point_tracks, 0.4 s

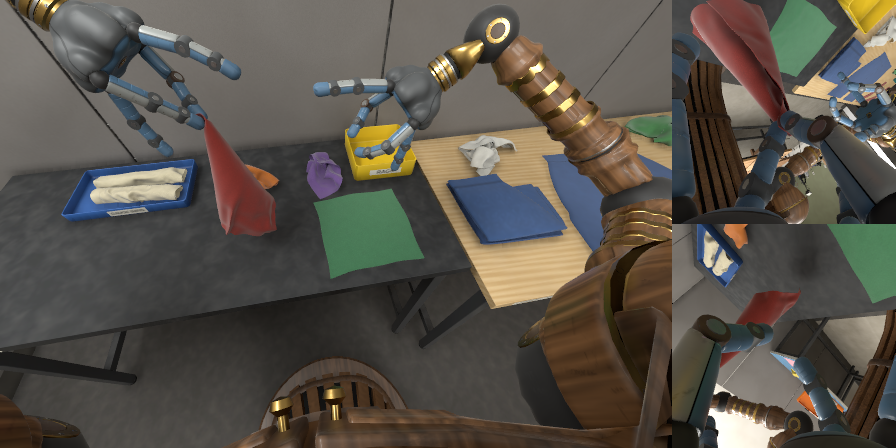R 49 -181 562, -76 49 43, 24 82 -52, 40, tips 0 -30 179, 146 0 157, 0 30 179, -146 0 157. L -248 -189 452, 64 48 60, 3 -80 60, 0, tips 0 8 181, 115 0 177, -1 -9 183, -116 0 177. Base. Head -10 54. Camera 649, 0 -58 -81
0: (405.8, 100.9, 0.510)
1: (353.6, 130.6, 0.578)
2: (361.5, 148.8, 0.547)
3: (0.000, -0.030, 0.179)
4: (0.146, 0.000, 0.157)
5: (0.000, 0.030, 0.179)
6: (-0.146, 0.000, 0.157)
10: (113.4, 54.3, 0.380)
11: (194.8, 111.3, 0.458)
12: (190.6, 117.5, 0.446)
13: (0.000, 0.008, 0.181)
14: (0.115, 0.000, 0.177)
15: (-0.001, -0.009, 0.183)
16: (-0.116, 0.000, 0.177)
base: (0.000, 0.000, 0.000)
head: (-0.172, 0.942)

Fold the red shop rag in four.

0: (407.4, 133.3, 0.570)
1: (354.8, 149.8, 0.617)
2: (361.3, 167.3, 0.584)
3: (0.000, -0.029, 0.179)
4: (0.146, 0.000, 0.158)
5: (0.000, 0.031, 0.179)
10: (103.9, 24.3, 0.344)
11: (189.1, 95.1, 0.435)
12: (186.0, 101.4, 0.423)
13: (0.000, -0.009, 0.171)
14: (0.116, 0.000, 0.177)
15: (0.000, 0.019, 0.168)
